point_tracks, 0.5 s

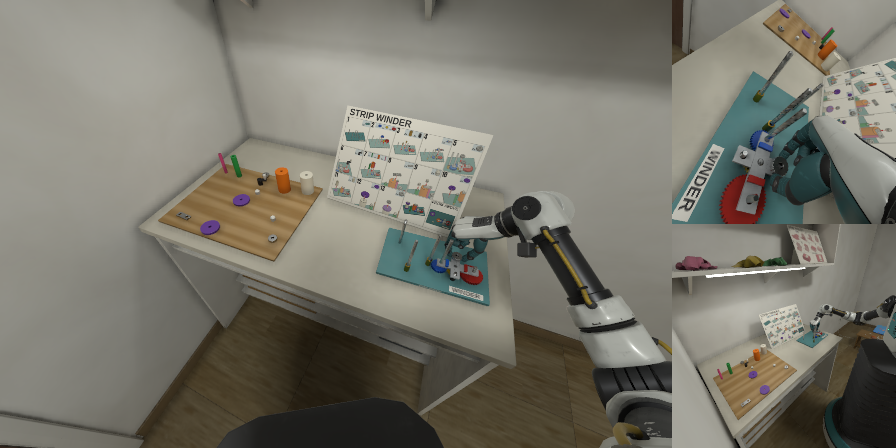R 319 81 683, 0 69 72, -87 -35 34, 10, tips 14 29 124, 15 65 126, 6 43 73, -10 40 65, -21 39 59. Base. Head -8 43. Camera 598, 0 -69 -72
0: (474.4, 222.2, 0.596)
1: (462.7, 256.3, 0.678)
2: (450.9, 251.9, 0.688)
3: (0.014, 0.029, 0.124)
4: (0.015, 0.065, 0.126)
5: (0.006, 0.043, 0.073)
6: (-0.010, 0.040, 0.065)
7: (-0.021, 0.039, 0.059)
base: (0.000, 0.000, 0.000)
head: (-0.141, 0.752)

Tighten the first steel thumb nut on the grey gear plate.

0: (475.0, 222.4, 0.595)
1: (458.8, 257.3, 0.675)
2: (455.3, 251.2, 0.689)
3: (0.016, 0.046, 0.119)
4: (0.018, 0.045, 0.120)
5: (0.006, 0.043, 0.067)
6: (-0.010, 0.040, 0.060)
7: (-0.020, 0.040, 0.054)
